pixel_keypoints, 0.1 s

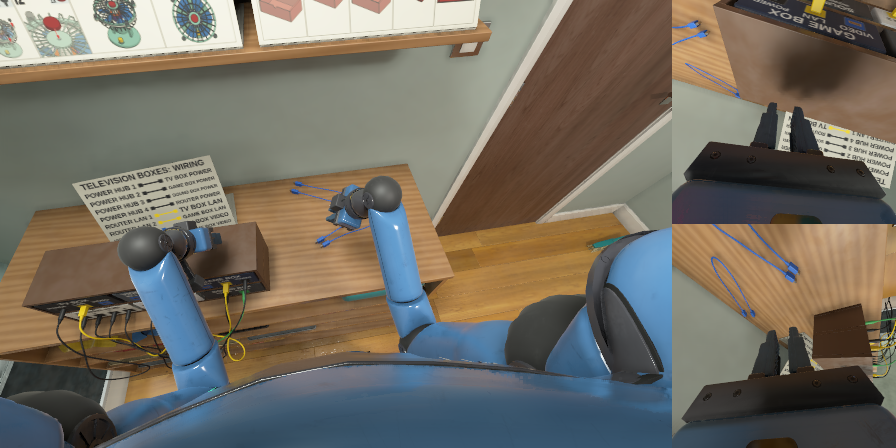R -7 -24 725, -43 14 89, -25 93 -27, 17. L -314 41 683, 3 0 100, -97 22 3, 22. Base. Camera 833, 0 -53 -85

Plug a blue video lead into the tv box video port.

R517470525496478521494497520 L347528500 B500500500
